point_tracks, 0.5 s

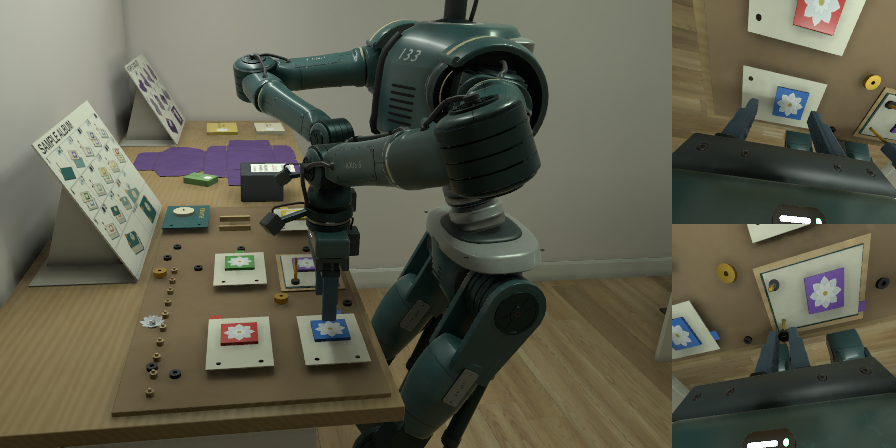R -14 46 1119, -4 93 36, -14 -36 92, 15. L -16 114 923, -4 93 37, -15 -37 92, 69. Base. Camera 527, 3 -93 -36
0: (329.6, 185.6, 1.076)
1: (328.7, 252.2, 1.103)
2: (326.2, 244.7, 1.135)
10: (327.1, 224.4, 0.879)
11: (320.8, 284.7, 0.965)
12: (328.6, 313.2, 0.882)
base: (0.000, 0.000, 0.000)

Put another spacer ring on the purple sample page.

0: (329.5, 187.8, 1.078)
1: (328.5, 253.8, 1.106)
2: (326.3, 247.0, 1.135)
10: (327.2, 224.4, 0.880)
11: (320.8, 284.7, 0.964)
12: (328.7, 313.2, 0.882)
